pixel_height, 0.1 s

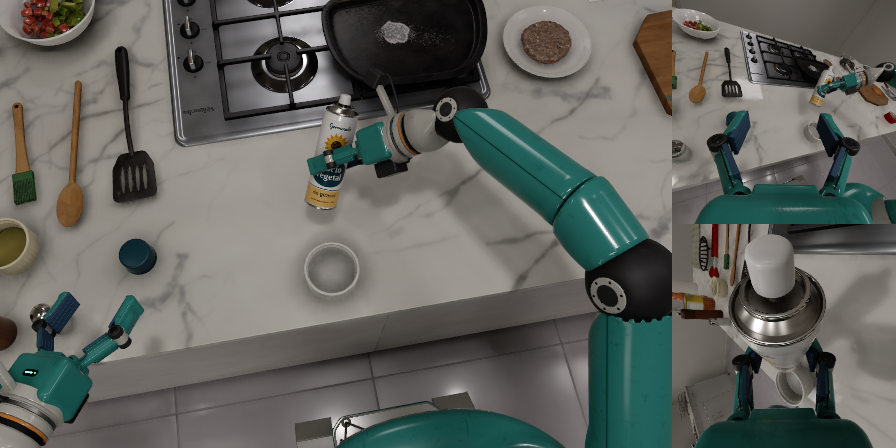R -11 818 408, -73 68 4, 63 66 41, 51. L -275 671 155, 26 37 89, 93 -35 -13, 84. Camera 954, 0 94 35, 100 0 0

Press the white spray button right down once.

R329165139513486501490 L126282285500513506465
